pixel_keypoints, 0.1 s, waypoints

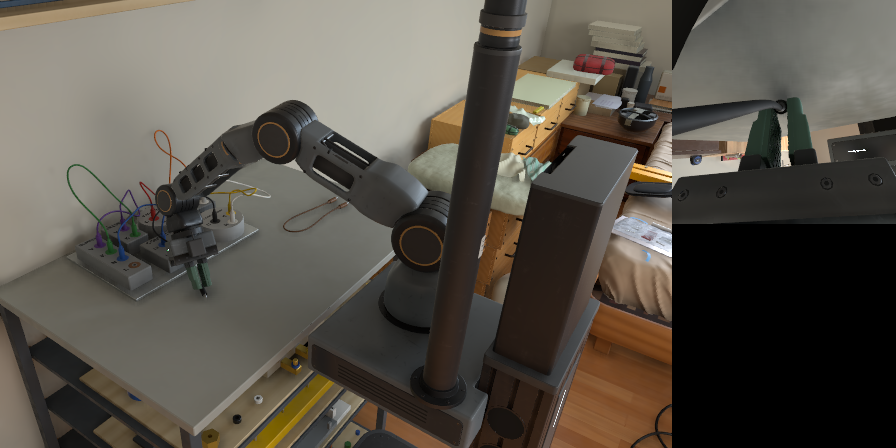R -292 127 1236, 27 96 2, 84 -24 48, 10. Base. Camera 772, 4 -86 -50

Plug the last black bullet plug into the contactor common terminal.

R349493493360575495369570491 B500500500
